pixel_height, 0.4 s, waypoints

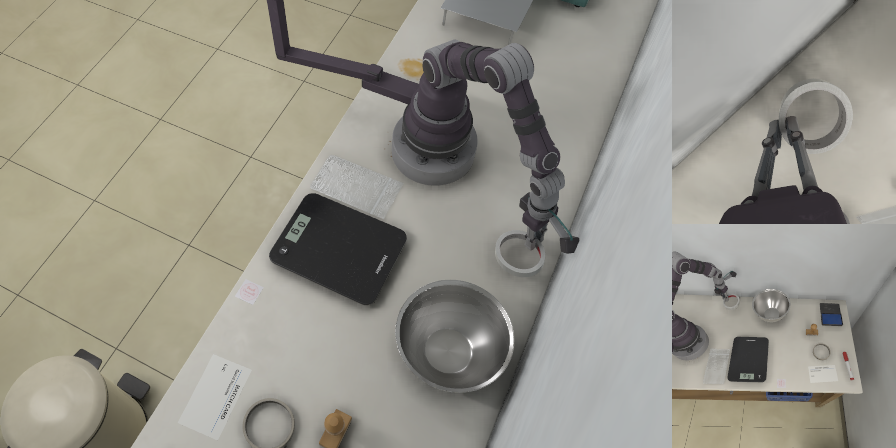R 320 1019 539, 13 99 -1, -79 10 -61, 8. Camera 1066, -3 87 49, 100 4 0

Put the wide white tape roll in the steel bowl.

R532235087499532453493
